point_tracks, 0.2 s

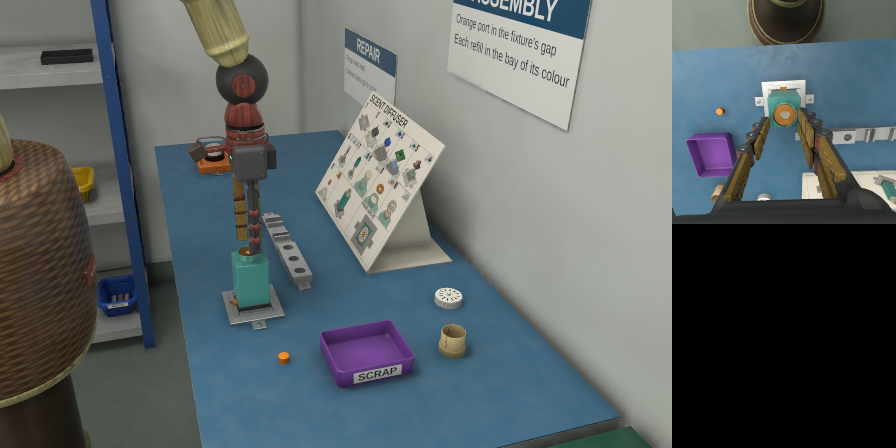R -149 21 1115, -1 89 45, -29 -43 85, 45. Base. Camera 670, 1 -89 -45
0: (246.9, 171.7, 1.060)
1: (254.2, 243.0, 1.087)
2: (247.7, 226.6, 1.142)
base: (0.000, 0.000, 0.000)

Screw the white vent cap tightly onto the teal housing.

0: (263.8, 166.6, 1.058)
1: (272.6, 240.3, 1.078)
2: (261.4, 220.2, 1.147)
